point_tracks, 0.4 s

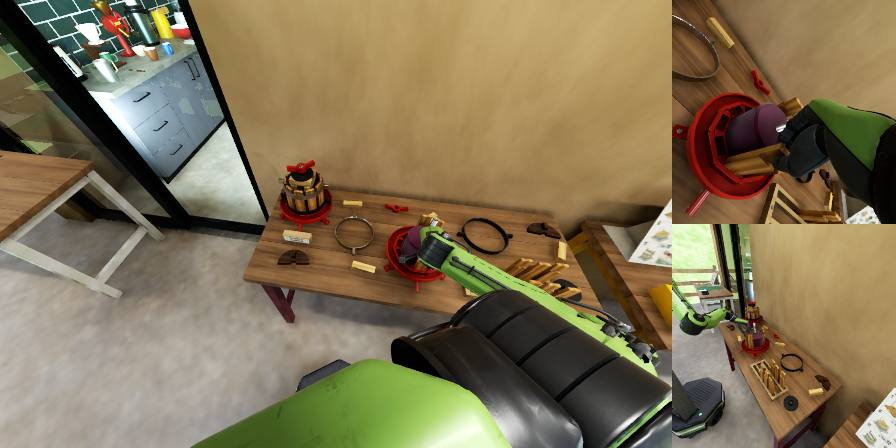R 307 86 735, 38 55 75, 12 -83 55, 6, tips 15 35 124, 24 56 125, 7 55 126, -10 42 56. Base. Head -23 53. Camera 832, 0 -61 -80
0: (425.9, 230.1, 0.645)
1: (429.1, 252.7, 0.728)
2: (428.3, 245.8, 0.742)
3: (0.015, 0.035, 0.124)
4: (0.024, 0.056, 0.125)
5: (0.007, 0.055, 0.126)
6: (-0.010, 0.042, 0.056)
base: (0.000, 0.000, 0.000)
head: (-0.400, 0.919)

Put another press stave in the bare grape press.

0: (425.4, 231.2, 0.651)
1: (428.4, 254.3, 0.732)
2: (427.4, 246.2, 0.749)
3: (0.015, 0.032, 0.124)
4: (0.024, 0.059, 0.125)
5: (0.007, 0.058, 0.125)
head: (-0.399, 0.920)
